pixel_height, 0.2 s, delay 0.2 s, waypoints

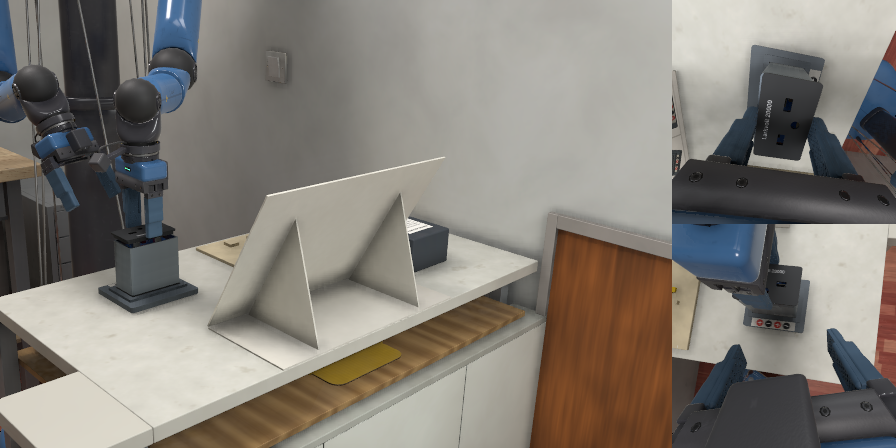R -429 388 1322, 48 84 -25, -46 0 -89, 94. L -329 429 1287, 0 100 1, -70 -1 71, 58. Base. Camera 562, 1 31 95, 100 -4 0

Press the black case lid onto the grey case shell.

R091195174500500500500 L143225131500500500490 B500500499
